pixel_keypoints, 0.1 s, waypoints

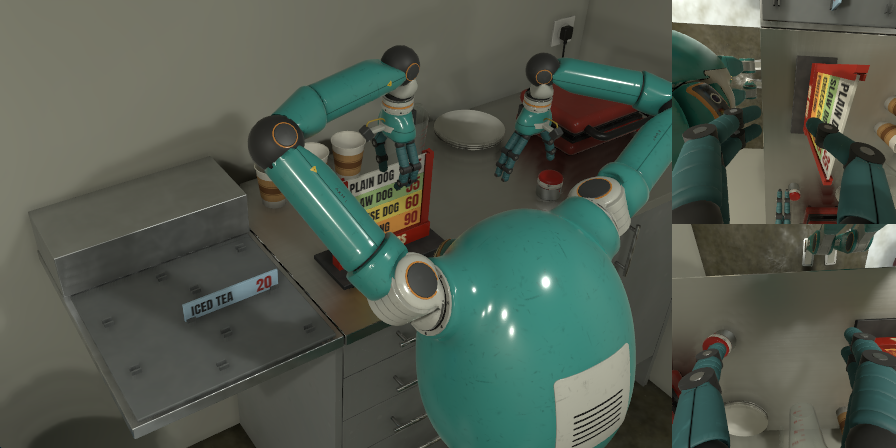R 435 -138 1876, -1 80 60, -85 32 -43, 126, tips 0 -75 146, 12 74 147, -12 74 147. L 113 -100 1631, -1 80 60, -53 -52 67, 49, tips 0 34 145, 12 -33 146, -12 -33 147. Base. Camera 1199, 0 -80 -60

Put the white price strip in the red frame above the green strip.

R696341500712396500664424501 L560351491546417492568444489t500500500i500499500m500499500 B499500500
